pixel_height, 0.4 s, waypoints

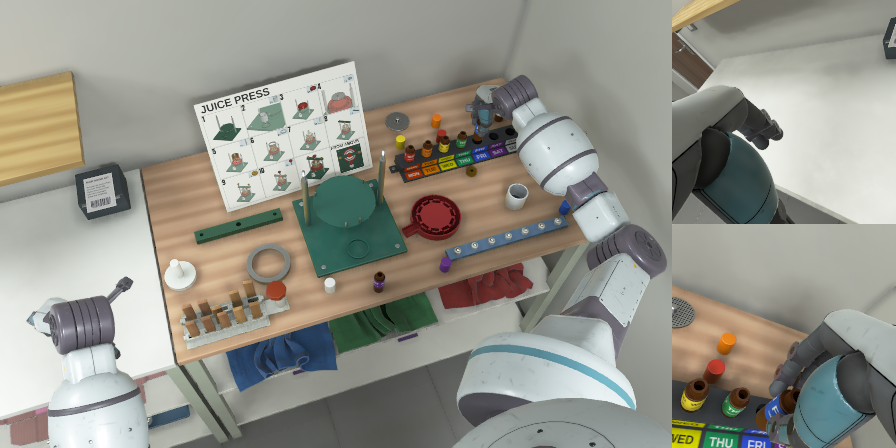R 379 1269 1122, -1 100 -1, 2 1 100, 18, tips 22 38 153, 34 76 155, 9 78 154. L -511 1114 449, 0 100 0, 91 0 -41, 119, tips 21 13 152, 30 -130 154, 6 -130 154. Base. Camera 1406, -1 84 54, 100 1 0

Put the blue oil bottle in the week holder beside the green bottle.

R482119123501501499485t501512497i499494498m499495498 L081337291500500500500t500500500i500500500m500500500 B500500500
